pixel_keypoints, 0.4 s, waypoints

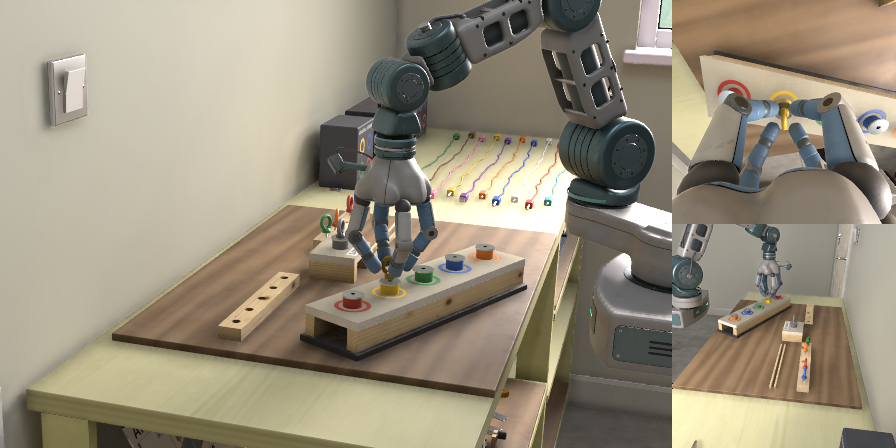R 80 54 1595, -2 96 28, 97 -5 25, 27, tips 0 -23 157, 24 0 157, 0 23 157, -22 0 157. Base. Camera 614, 3 -96 -28

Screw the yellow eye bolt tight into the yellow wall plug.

R556436500541553503565553497t500506500i494500500m500494500r508500500 B500500500
